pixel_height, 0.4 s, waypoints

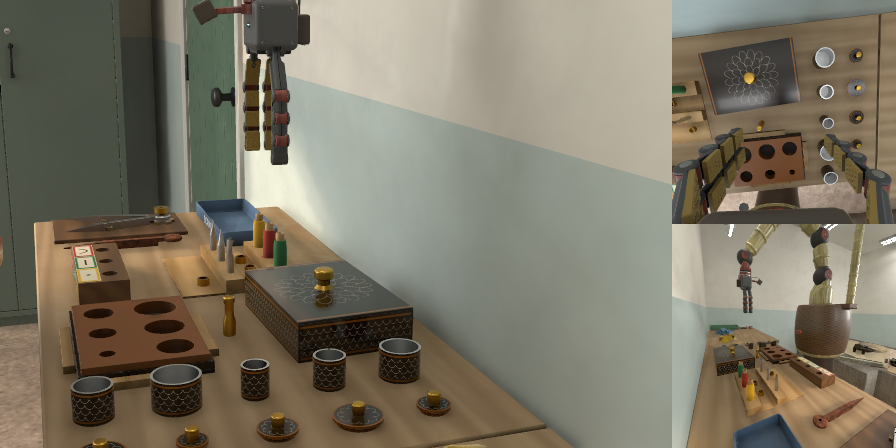R -81 175 1082, 0 100 -1, 26 -1 -96, 101. Camera 449, 0 25 97, 100 -1 0

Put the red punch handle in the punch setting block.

R269169218501497499465
